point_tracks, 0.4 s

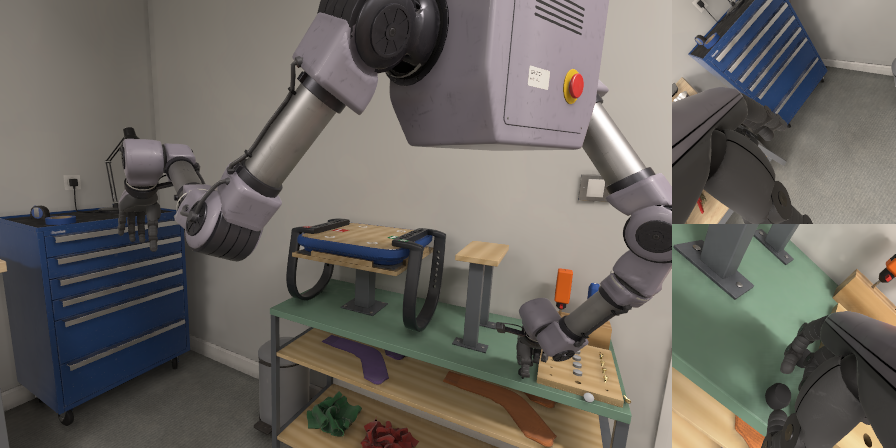R 497 388 971, -1 98 18, 44 -15 89, 21, tips 15 21 109, 23 72 110, 5 43 74, -11 40 66, -27 37 60. L -443 41 870, -2 99 17, 55 15 -82, 96, tips 15 12 123, 26 -105 124, 5 -106 125, -16 -106 122, -40 -102 103. Base. Camera 1263, 2 -99 -17
0: (527.2, 327.1, 0.950)
1: (522.5, 373.3, 0.953)
2: (522.2, 365.4, 0.989)
3: (0.015, 0.021, 0.109)
4: (0.023, 0.072, 0.110)
5: (0.005, 0.043, 0.074)
6: (-0.011, 0.040, 0.066)
7: (-0.027, 0.037, 0.060)
10: (145.4, 189.8, 0.850)
11: (152.4, 245.3, 0.823)
12: (145.7, 235.9, 0.918)
13: (0.015, 0.012, 0.123)
14: (0.026, -0.105, 0.124)
15: (0.005, -0.106, 0.125)
16: (-0.016, -0.106, 0.122)
17: (-0.040, -0.102, 0.103)
base: (0.000, 0.000, 0.000)

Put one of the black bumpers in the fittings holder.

0: (528.6, 332.3, 0.957)
1: (523.7, 378.2, 0.959)
2: (523.3, 370.2, 0.996)
5: (0.005, 0.043, 0.073)
6: (-0.011, 0.040, 0.065)
7: (-0.027, 0.037, 0.059)
10: (145.7, 189.8, 0.850)
11: (152.7, 245.2, 0.823)
12: (146.0, 235.8, 0.918)
